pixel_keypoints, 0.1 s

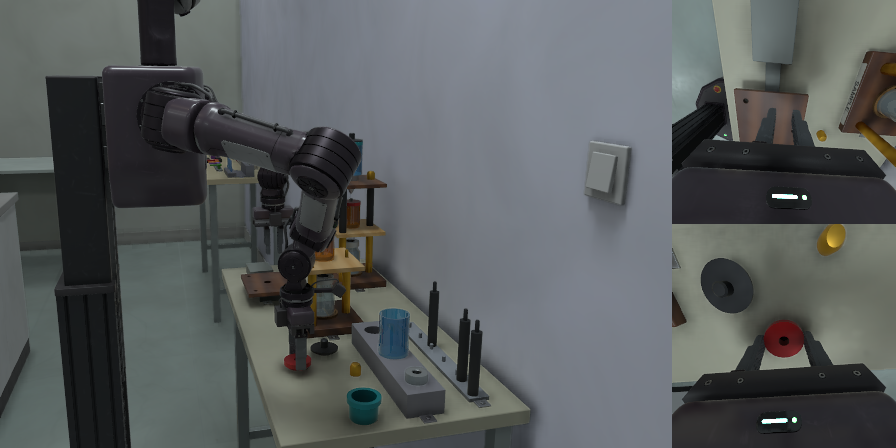R -80 278 1318, -1 97 24, 27 23 -94, 55. L -176 72 1796, 0 97 23, 96 -6 26, 22. Base. Camera 602, 1 -97 -23

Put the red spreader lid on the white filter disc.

R461600501458672499465692503 L437475500 B500500500
